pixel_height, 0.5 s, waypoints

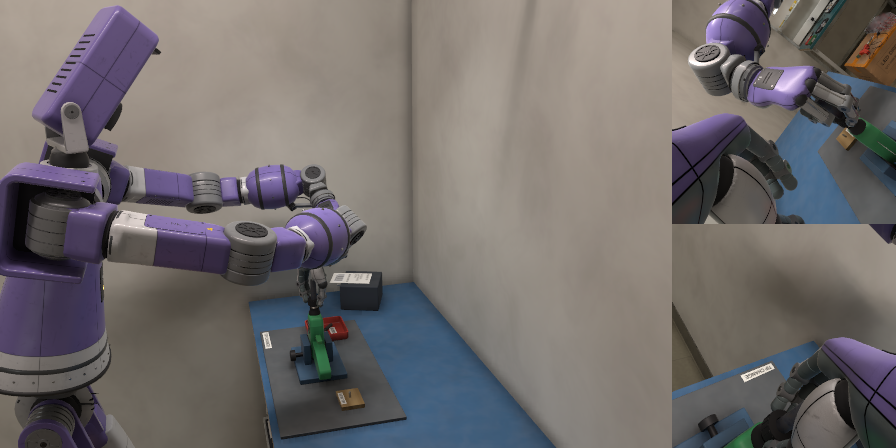R -75 595 1350, 0 100 1, -65 0 76, 24, tips 15 27 124, 24 66 125, 7 66 125, -10 40 66. L -12 536 1488, 35 91 -24, -8 28 96, 23, tips 15 -28 124, 23 -66 126, 7 -66 125, -10 -40 66. Base. Camera 771, -1 29 96, 100 4 0

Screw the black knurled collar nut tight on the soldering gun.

R313298176500538499481t501519494i499491498m499491496r500500497 L339252235500500500499t500501500i500500500r500500500 B500500500
